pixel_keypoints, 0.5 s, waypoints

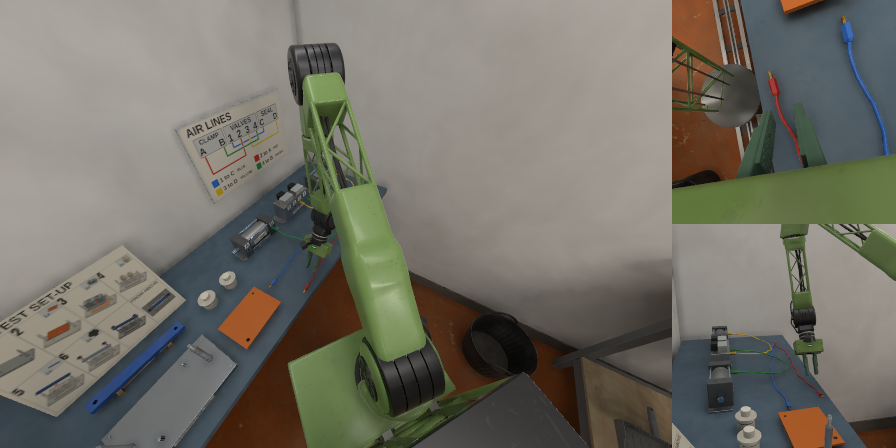R -108 191 941, -28 91 29, -86 -38 35, 24. Base. Head -23 47. Camera 877, 0 -69 -73

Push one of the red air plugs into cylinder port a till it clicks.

R479543494478584494468577493 B500500500
